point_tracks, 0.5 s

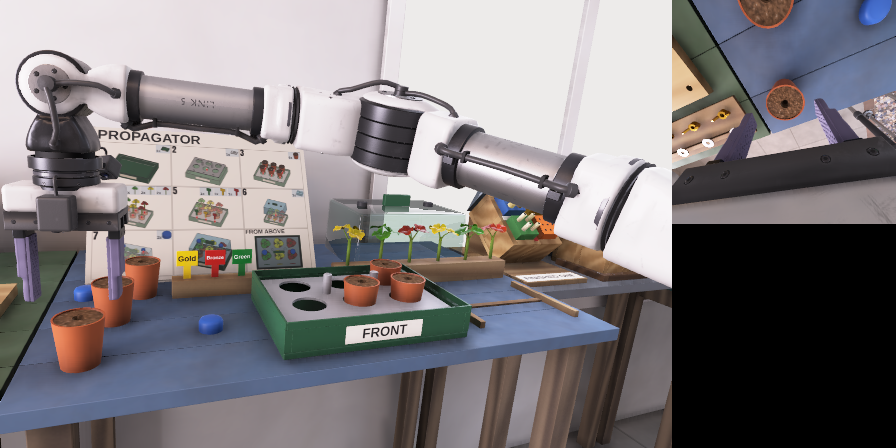R -301 74 516, -6 98 21, 98 1 21, 76. Base. Camera 301, 8 -97 -21
0: (67.0, 183.5, 0.491)
1: (27.0, 287.9, 0.506)
2: (118.6, 286.5, 0.526)
base: (0.000, 0.000, 0.000)

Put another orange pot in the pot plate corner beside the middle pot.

0: (70.1, 197.9, 0.495)
1: (30.1, 300.9, 0.510)
2: (120.8, 299.2, 0.530)
